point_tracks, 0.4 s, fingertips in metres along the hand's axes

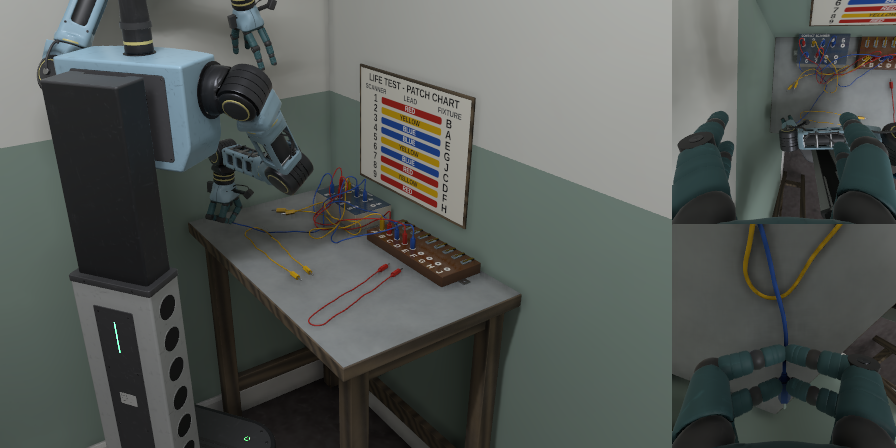R -320 -1 1937, -5 89 45, -38 40 -83, 0, tips 19 -5 110, 19 7 110, -19 10 109, -19 -9 109. L -216 -446 1766, 11 75 66, 59 48 -64, 112, tips 19 66 131, 19 -66 131, -19 -66 131, -19 66 131. Base. Camera 853, -2 -90 -43
0: (223.2, 184.8, 1.883)
1: (226.2, 221.4, 1.946)
2: (222.6, 224.2, 1.929)
3 thumb: (0.019, -0.005, 0.110)
4 index: (0.019, 0.007, 0.110)
5 middle: (-0.019, 0.010, 0.109)
6 ring: (-0.019, -0.009, 0.109)
10: (244.2, 10.3, 1.687)
11: (266.3, 62.0, 1.723)
12: (240.5, 46.0, 1.808)
13 thumb: (0.019, 0.066, 0.131)
14 index: (0.019, -0.066, 0.131)
15 middle: (-0.019, -0.066, 0.131)
16 ring: (-0.019, 0.066, 0.131)
base: (0.000, 0.000, 0.000)

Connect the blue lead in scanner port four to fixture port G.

0: (230.2, 186.1, 1.849)
1: (236.3, 223.9, 1.908)
2: (233.8, 226.9, 1.890)
3 thumb: (0.019, 0.005, 0.101)
4 index: (0.019, -0.008, 0.097)
5 middle: (-0.019, -0.003, 0.098)
6 ring: (-0.019, 0.003, 0.098)
10: (244.2, 10.3, 1.687)
11: (266.2, 62.0, 1.723)
12: (240.5, 46.0, 1.808)
